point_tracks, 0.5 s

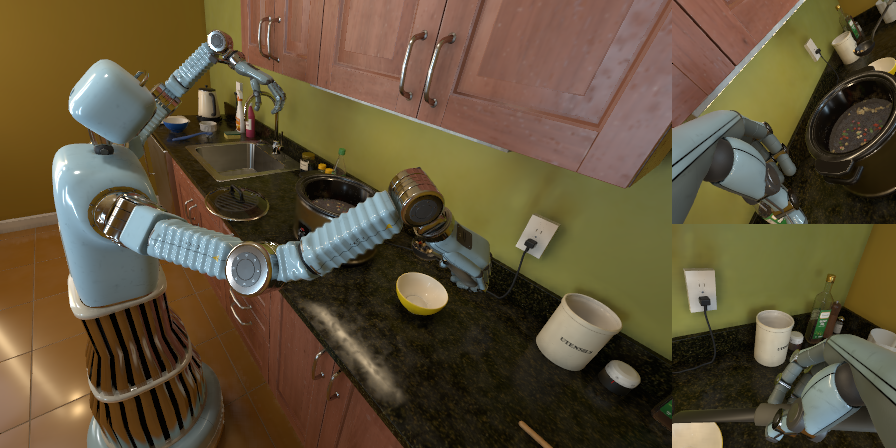R 242 86 626, -19 48 86, 95 31 3, 12, tips 17 74 126, 25 106 127, 6 99 126, -11 96 121, -28 100 105. L -254 -417 1086, -13 85 52, -98 -17 3, 46, tips 16 -58 127, 25 -120 127, 6 -121 127, -11 -121 123, -27 -124 106. Camera 652, 13 -85 -52
0: (487.3, 238.9, 0.524)
1: (444.4, 261.9, 0.626)
2: (458.8, 266.6, 0.627)
3: (0.017, 0.074, 0.126)
4: (0.025, 0.106, 0.127)
5: (0.006, 0.099, 0.126)
6: (-0.011, 0.096, 0.121)
7: (-0.028, 0.100, 0.105)
10: (264.7, 70.2, 1.024)
11: (255.5, 105.7, 1.087)
12: (273.3, 108.6, 1.085)
13: (0.016, -0.058, 0.127)
14: (0.025, -0.120, 0.127)
15: (0.006, -0.121, 0.127)
16: (-0.011, -0.121, 0.123)
17: (-0.027, -0.124, 0.106)

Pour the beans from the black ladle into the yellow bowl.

0: (488.7, 278.7, 0.534)
1: (449.3, 295.9, 0.636)
2: (458.3, 298.9, 0.637)
3: (0.019, 0.087, 0.122)
4: (0.023, 0.092, 0.123)
5: (0.006, 0.098, 0.125)
